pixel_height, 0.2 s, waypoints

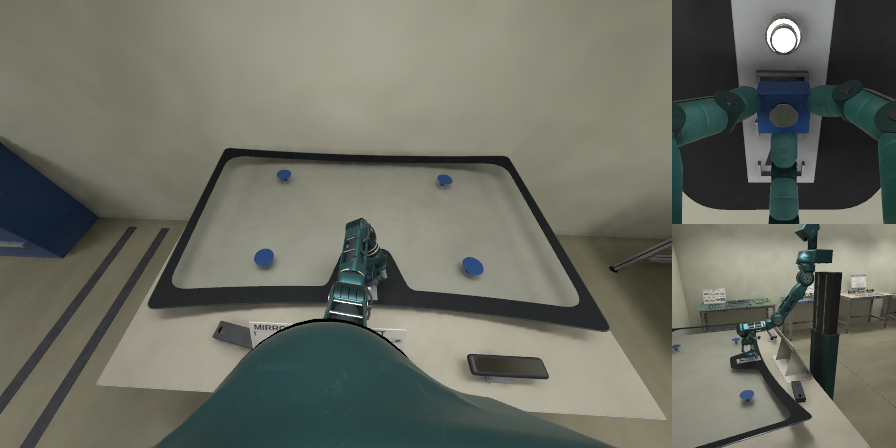R 127 816 371, -2 100 -8, -85 3 53, 28, tips 0 -26 151, 22 13 151, -14 8 149. Base. Camera 900, 0 79 61, 100 0 0

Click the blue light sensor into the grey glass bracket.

R367275084500500500485t501522490i478478484m506495497 B500500500
